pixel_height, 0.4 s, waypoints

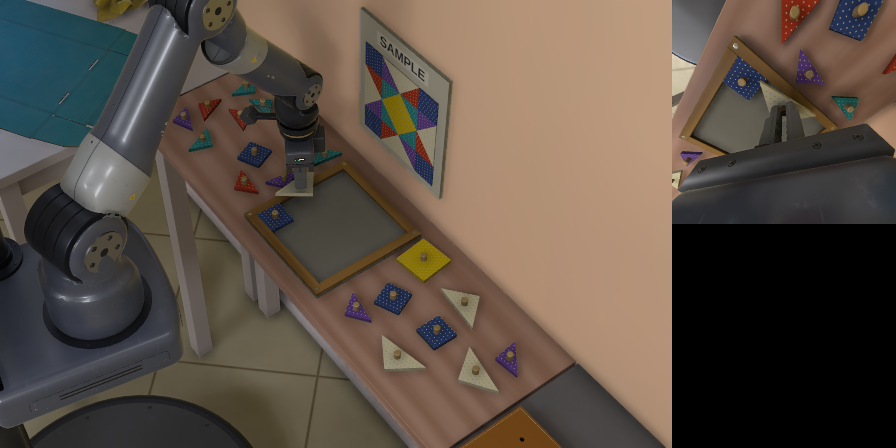R -78 1438 1353, 0 100 1, -7 -1 100, 9. Base. Camera 1496, -1 76 65, 100 1 0

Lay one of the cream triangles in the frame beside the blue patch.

R305181053500516500491
